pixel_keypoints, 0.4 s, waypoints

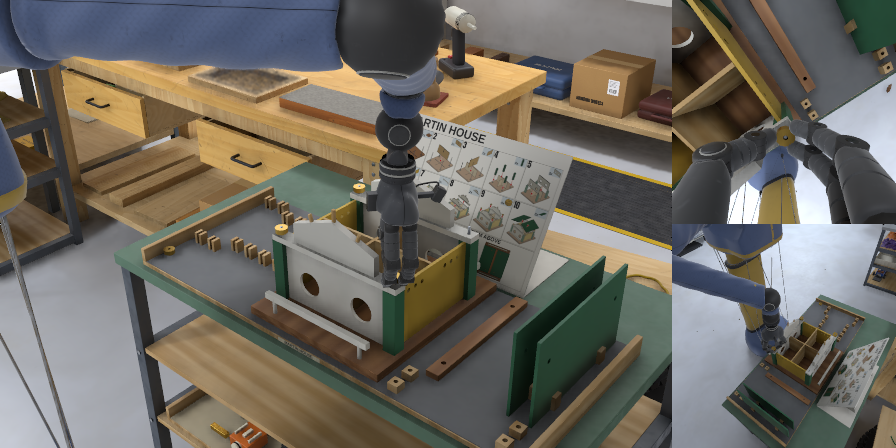R 99 82 1433, -1 89 45, 17 44 -88, 13, tips 0 -20 176, 15 16 177, -15 15 178. Base. Camera 968, -3 -87 -49

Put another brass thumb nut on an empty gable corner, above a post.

R561478497560566495554573505t500515494i500489495m500489496 B500500500
